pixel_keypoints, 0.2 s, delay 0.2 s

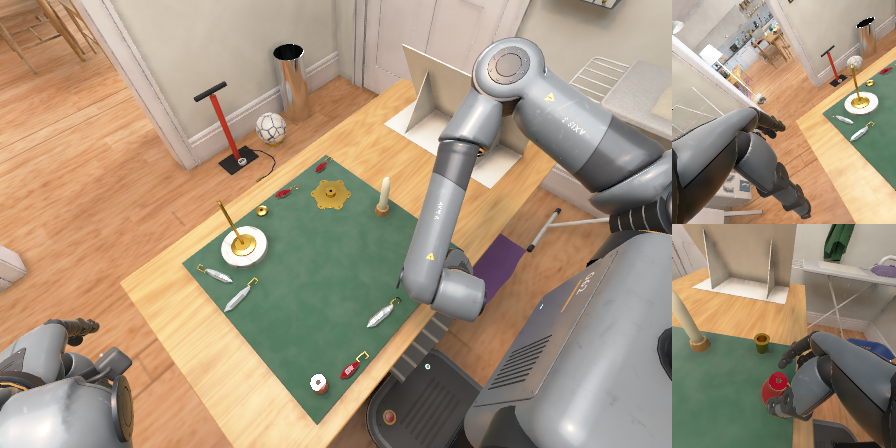R 218 99 729, -30 22 93, 83 -42 37, 29, tips 17 15 124, 26 77 125, 6 44 75, -13 40 67. L -292 177 392, 3 53 85, 72 58 -39, 96, tips 17 13 122, 29 -106 123, 6 -107 125, -18 -107 121. Camera 762, -3 -54 -84

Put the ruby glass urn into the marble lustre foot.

R626556511585570511598558507t500503500i500497500m500500500r500500500 L179682499
